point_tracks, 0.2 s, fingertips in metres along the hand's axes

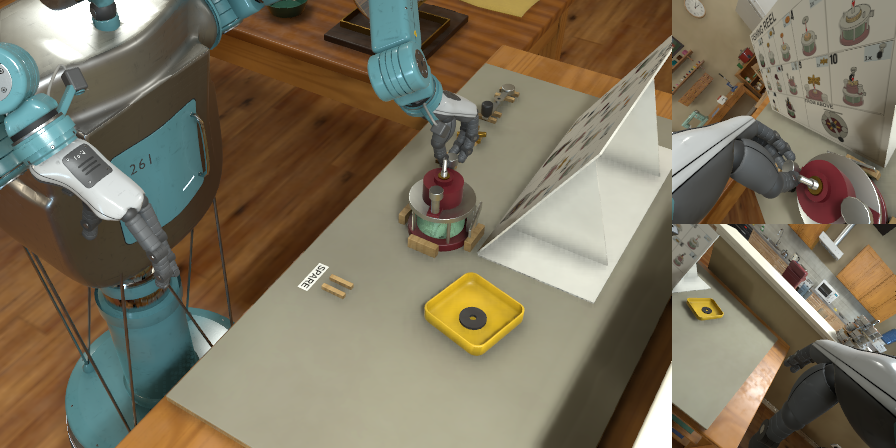R -228 29 902, 3 73 68, 83 36 -42, 96, tips 15 -12 123, 21 106 124, 4 106 125. L 181 -106 1297, 3 73 68, -76 46 -45, 13, tips 16 -32 124, 24 -61 125, 6 -60 125. Base. Camera 944, -3 -73 -68
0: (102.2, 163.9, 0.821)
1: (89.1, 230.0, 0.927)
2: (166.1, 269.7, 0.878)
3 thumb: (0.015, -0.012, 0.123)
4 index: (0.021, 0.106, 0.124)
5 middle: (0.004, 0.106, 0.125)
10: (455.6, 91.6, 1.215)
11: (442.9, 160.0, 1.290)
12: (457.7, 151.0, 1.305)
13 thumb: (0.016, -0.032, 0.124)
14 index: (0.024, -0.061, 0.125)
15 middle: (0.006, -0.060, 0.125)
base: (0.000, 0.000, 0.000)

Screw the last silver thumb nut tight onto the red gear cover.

0: (102.2, 162.7, 0.820)
1: (89.1, 229.2, 0.927)
2: (166.1, 268.7, 0.878)
10: (455.7, 91.2, 1.216)
11: (444.4, 156.1, 1.297)
12: (456.8, 154.1, 1.299)
13 thumb: (0.017, -0.050, 0.118)
14 index: (0.022, -0.052, 0.122)
15 middle: (0.006, -0.053, 0.121)
